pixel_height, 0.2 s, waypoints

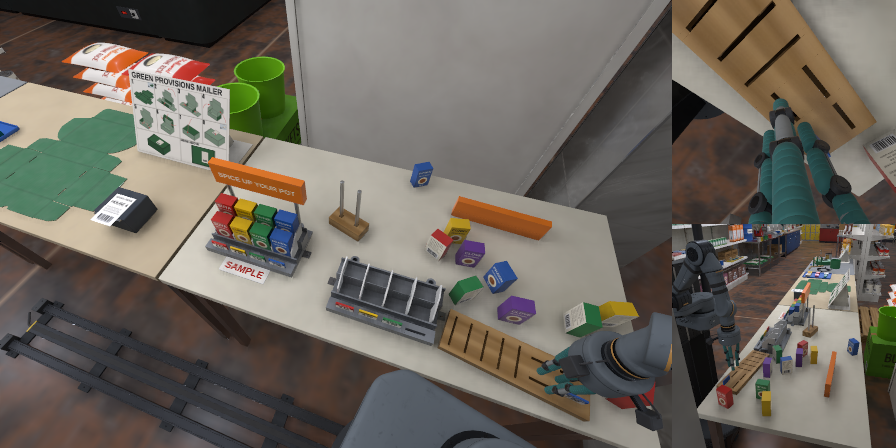R 479 743 116, -1 100 1, 45 0 89, 28. Base. Camera 815, 0 81 59, 100 0 0

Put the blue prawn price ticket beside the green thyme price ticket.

R572387071499502498500 B500500500
